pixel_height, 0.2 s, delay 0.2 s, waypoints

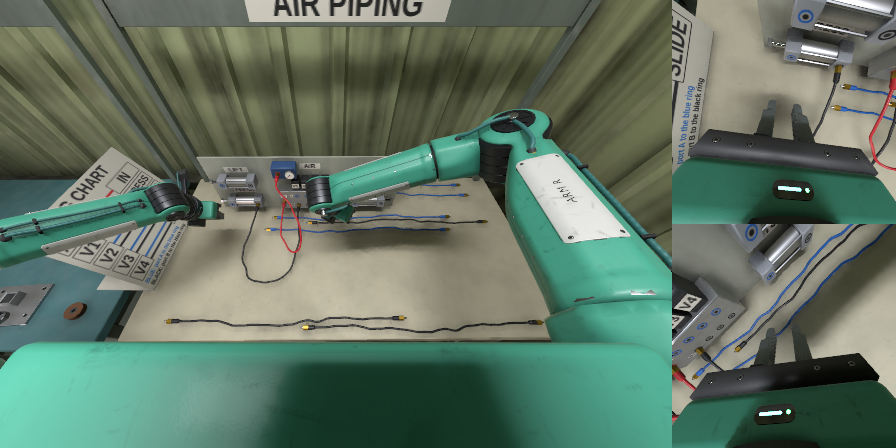R 21 568 460, 27 87 42, 84 0 -55, 24. L -391 570 458, 1 87 50, 100 0 -1, 24. Base. Head 0 53. Camera 690, 0 80 60, 100 0 0

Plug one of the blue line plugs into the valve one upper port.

R373212116500533499500 L215215120499500500500 B500500500 E504501
